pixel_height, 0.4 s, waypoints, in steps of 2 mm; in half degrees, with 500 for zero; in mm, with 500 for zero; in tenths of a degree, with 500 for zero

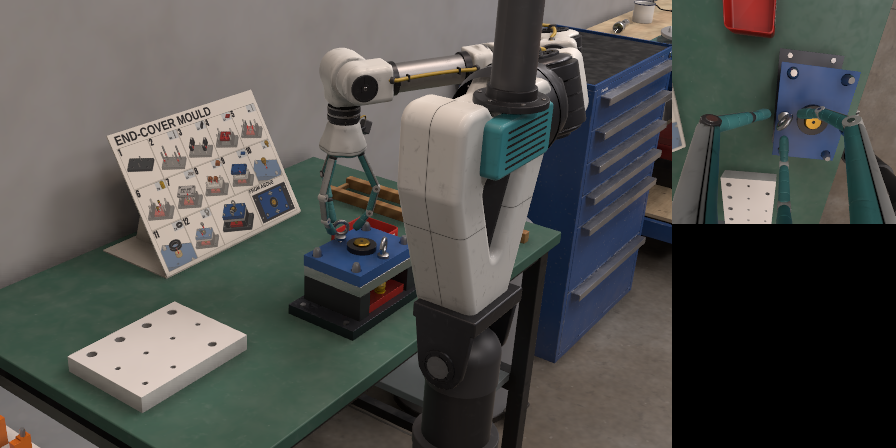R 28 737 1593, 0 100 -1, 48 -1 -88, 46, tips 0 -30 200, 25 15 200, -25 15 199. Base. Camera 1735, 1 42 91, 100 -3 0

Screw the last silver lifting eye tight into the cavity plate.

R340223499500426500499t500500500i500500499m500500500 B500500500
